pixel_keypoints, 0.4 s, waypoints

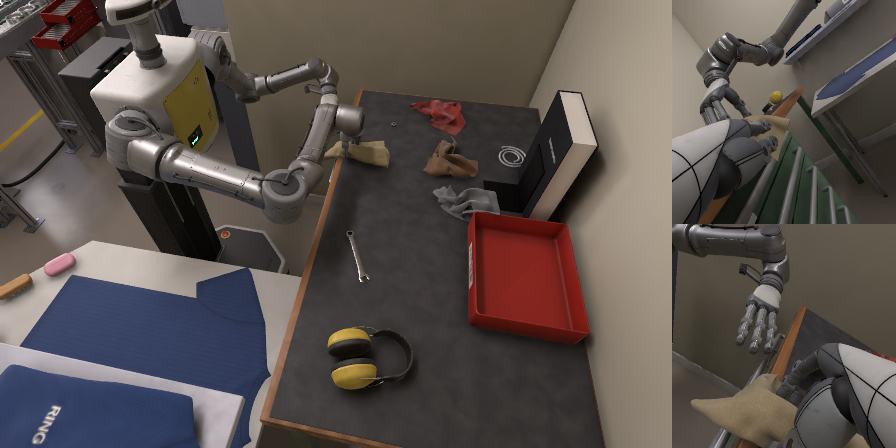R 38 -260 1330, -8 60 79, 25 -76 60, 46, tips 14 20 134, 24 82 135, 7 82 135, -11 80 131. L -33 -354 1515, 5 92 40, -7 -40 92, 38, tips 31 -105 101, 29 -152 108, 5 -166 110, -19 -156 105. Base. Camera 1820, -1 -62 -78

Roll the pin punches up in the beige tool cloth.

R514344501508394505511380498t501508499i501496500m500499501r500500501 L489320503490366501491369501t500501500i500497496m500501501 B500500500
